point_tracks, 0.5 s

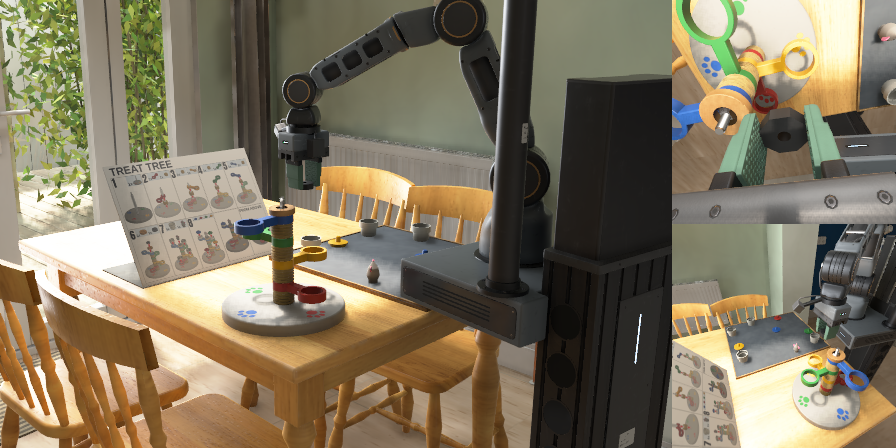R -66 -89 1580, 0 97 26, 74 -17 65, 35. Base. Camera 592, 0 -97 -25
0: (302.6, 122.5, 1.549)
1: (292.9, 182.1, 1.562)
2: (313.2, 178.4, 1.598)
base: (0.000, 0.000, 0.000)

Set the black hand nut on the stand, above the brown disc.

0: (279.9, 121.9, 1.505)
1: (274.2, 183.2, 1.517)
2: (286.5, 179.4, 1.555)
